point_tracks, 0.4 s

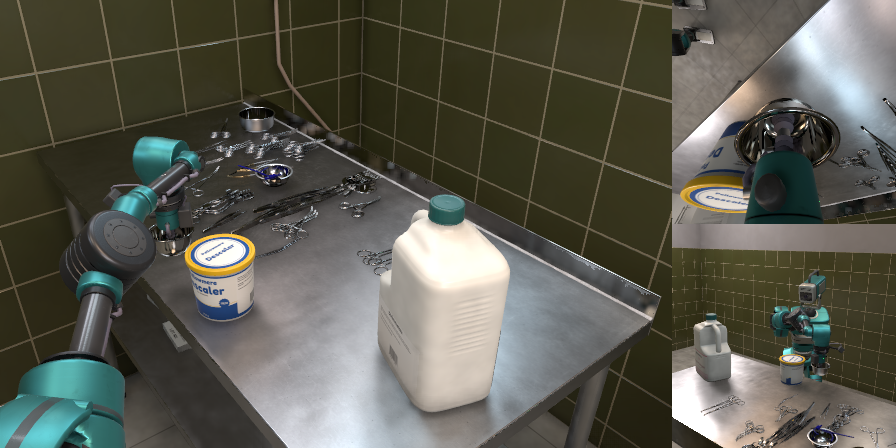R -295 49 1125, 0 86 51, -19 -50 84, 0. Camera 672, 0 -86 -50
0: (162.8, 191.4, 1.064)
1: (172.0, 253.0, 1.117)
2: (172.3, 247.1, 1.134)

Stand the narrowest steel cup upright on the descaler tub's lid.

0: (179.5, 159.5, 1.011)
1: (188.1, 225.9, 1.064)
2: (188.2, 220.1, 1.081)
